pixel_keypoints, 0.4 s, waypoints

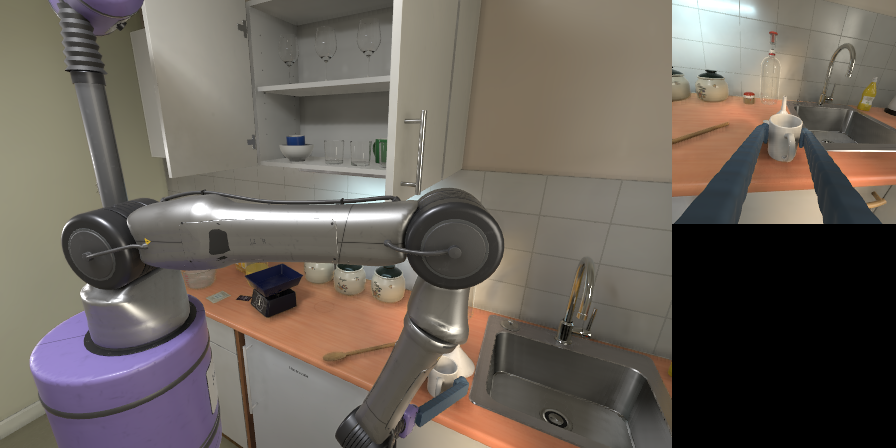R 309 447 916, 62 10 78, 76 19 -63, 78. Camera 1652, 0 -95 -30

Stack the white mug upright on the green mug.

R588742497591713494619734502
